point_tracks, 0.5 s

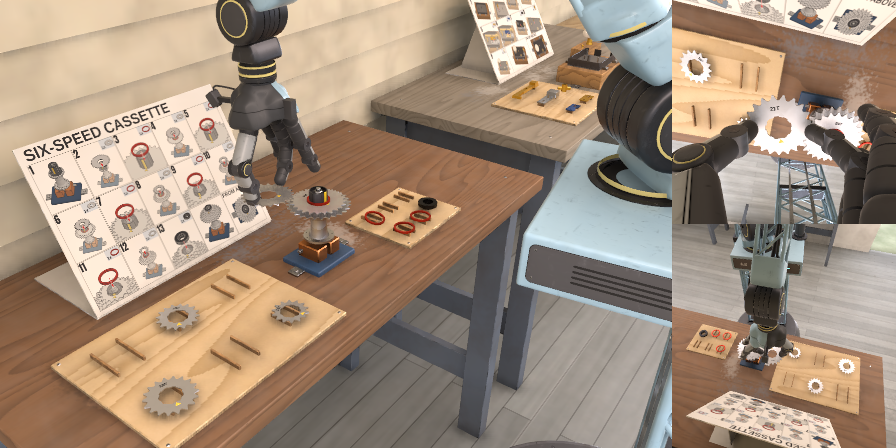R -116 -71 1161, 4 89 46, 50 -42 76, 57, tips 0 -44 175, 30 95 176, 0 36 177, -30 103 174. Camera 693, 0 -87 -50
0: (260.4, 113.0, 1.105)
1: (253.4, 189.5, 1.132)
2: (279.3, 172.7, 1.190)
3: (0.000, -0.044, 0.175)
4: (0.030, 0.095, 0.176)
5: (0.000, 0.036, 0.177)
6: (-0.030, 0.103, 0.174)

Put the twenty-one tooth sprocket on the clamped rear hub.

0: (305.4, 104.8, 1.163)
1: (296.6, 175.7, 1.196)
2: (323.6, 166.3, 1.232)
3: (0.000, -0.036, 0.174)
5: (0.000, 0.026, 0.175)
6: (-0.030, 0.108, 0.170)
